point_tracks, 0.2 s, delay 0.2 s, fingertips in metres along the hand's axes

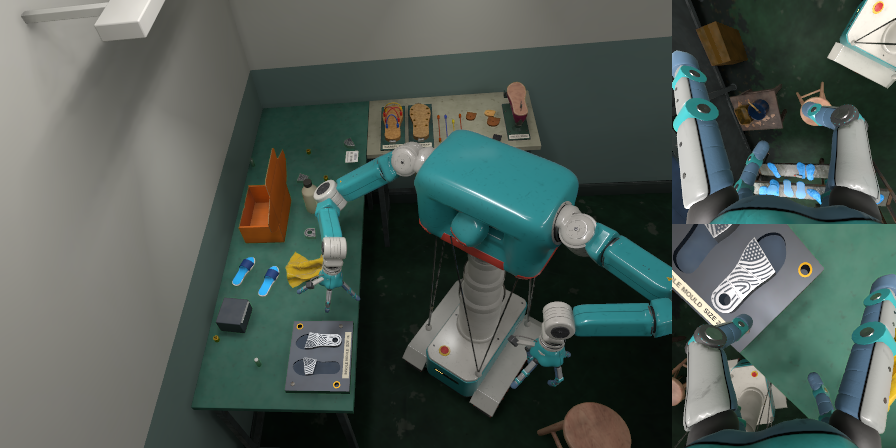R -25 241 1755, -9 79 61, 6 -61 79, 90, tips 0 -51 123, 97 0 108, 0 52 123, -95 0 109. L 542 390 1419, 5 75 66, -48 -56 68, 56, tips 0 35 123, 96 0 109, 0 -35 123, -93 0 111. Base. Camera 1598, -14 -62 -77
0: (330.6, 269.9, 1.681)
1: (326.2, 309.0, 1.711)
2: (328.6, 285.0, 1.798)
3 thumb: (0.000, -0.051, 0.123)
4 index: (0.097, 0.000, 0.108)
5 middle: (0.000, 0.052, 0.123)
6 ring: (-0.095, 0.000, 0.109)
10: (549.4, 343.3, 1.340)
11: (529.6, 360.1, 1.445)
12: (550.7, 381.4, 1.393)
13 thumb: (0.000, 0.035, 0.123)
14 index: (0.096, 0.000, 0.109)
15 middle: (0.000, -0.035, 0.123)
16 ring: (-0.093, 0.000, 0.111)
base: (0.000, 0.000, 0.000)

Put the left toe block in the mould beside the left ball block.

0: (330.2, 238.2, 1.726)
1: (325.9, 276.1, 1.765)
2: (327.9, 252.4, 1.848)
5 middle: (0.000, 0.052, 0.124)
6 ring: (-0.097, 0.000, 0.108)
10: (549.4, 343.2, 1.339)
11: (529.6, 360.1, 1.444)
12: (550.7, 381.4, 1.393)
16 ring: (-0.097, 0.000, 0.108)
base: (0.000, 0.000, 0.001)
